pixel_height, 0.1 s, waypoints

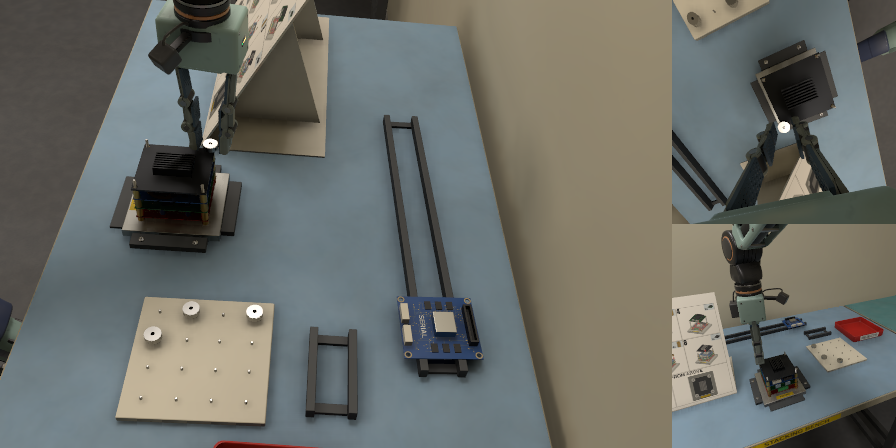R -118 575 684, 0 100 0, -99 0 13, 28. Base. Camera 675, 7 73 68, 100 -9 0

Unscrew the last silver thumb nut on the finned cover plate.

R209134100500574500500 B500500500
